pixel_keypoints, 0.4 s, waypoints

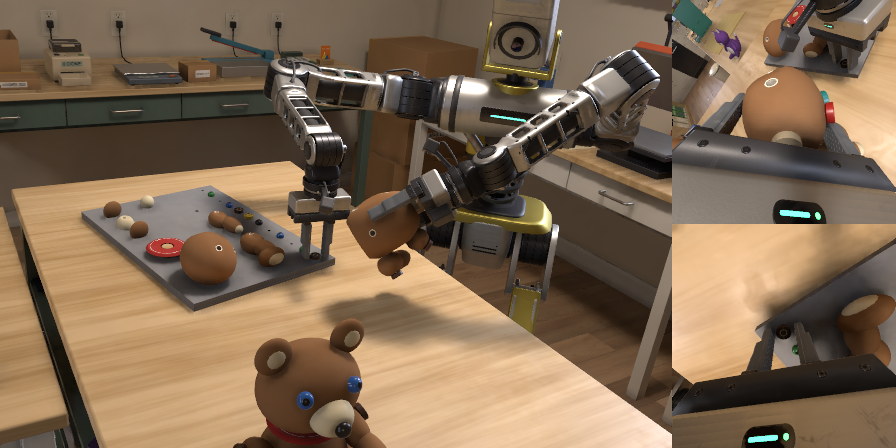R -40 53 1350, -8 91 41, -93 8 -37, 29. L 83 1 1187, -88 46 14, 32 34 89, 98. Base. Camera 625, 8 -91 -40

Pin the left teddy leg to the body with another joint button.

R483455500484539496474540504 L609450500555513496539481503 B500500500
